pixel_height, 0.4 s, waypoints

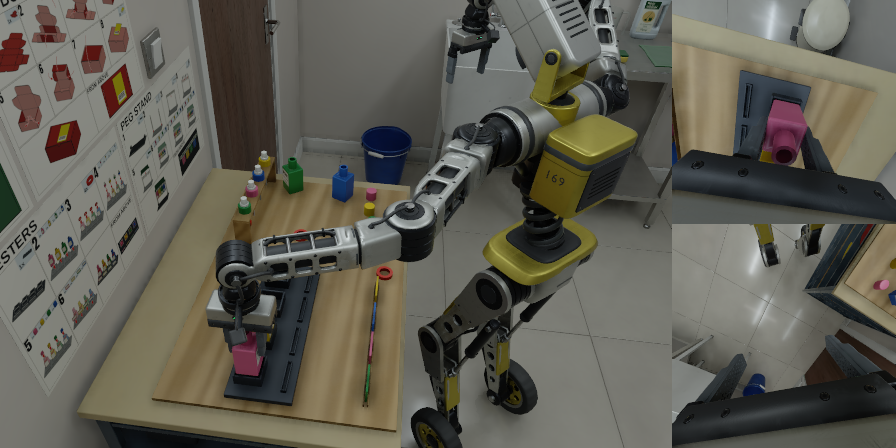R 373 604 1388, 0 100 0, -82 0 -57, 110. L -145 792 597, 0 100 -1, -99 0 13, 44. Base. Camera 899, 1 64 77, 100 -2 0

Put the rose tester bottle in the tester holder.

R465073294 L247348097500500500490 B499500500
